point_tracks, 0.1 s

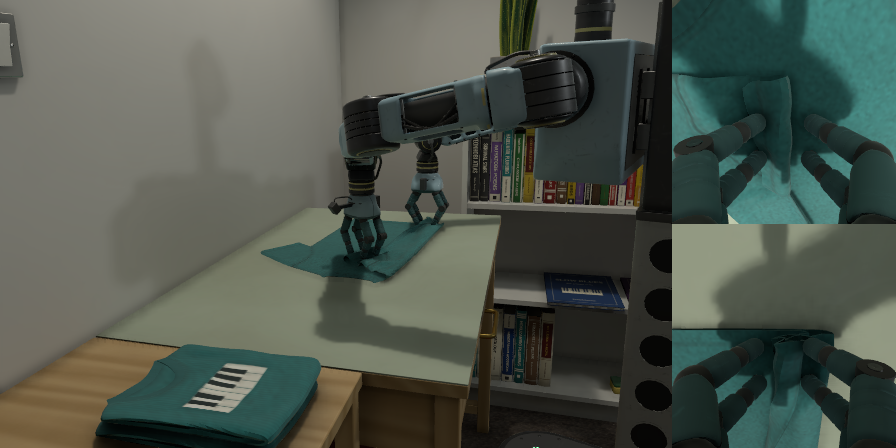R 254 -13 1590, 3 97 25, 92 7 -39, 32, tips 19 -24 131, 19 24 131, -19 23 131, -19 -24 131. L 63 60 1331, 3 97 25, -59 -18 79, 31, tips 19 24 131, 19 -23 131, -19 -24 131, -19 24 131. Base. Camera 413, -3 -97 -25
0: (426.3, 175.7, 1.560)
1: (416.9, 217.6, 1.600)
2: (435.1, 218.8, 1.580)
3: (0.019, -0.024, 0.131)
4: (0.019, 0.024, 0.131)
5: (-0.019, 0.023, 0.131)
6: (-0.019, -0.024, 0.131)
10: (360.9, 198.3, 1.302)
11: (355.4, 246.1, 1.352)
12: (369.0, 250.9, 1.311)
13: (0.019, 0.024, 0.131)
14: (0.019, -0.023, 0.131)
15: (-0.019, -0.024, 0.131)
16: (-0.019, 0.024, 0.131)
base: (0.000, 0.000, 0.000)

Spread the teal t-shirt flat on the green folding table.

0: (424.6, 176.0, 1.562)
1: (415.4, 217.8, 1.602)
2: (433.1, 219.0, 1.582)
3: (0.019, -0.023, 0.131)
4: (0.019, 0.023, 0.131)
6: (-0.019, -0.023, 0.130)
10: (359.6, 198.3, 1.306)
11: (354.1, 245.9, 1.356)
12: (367.7, 250.7, 1.316)
14: (0.019, -0.024, 0.131)
16: (-0.019, 0.023, 0.131)
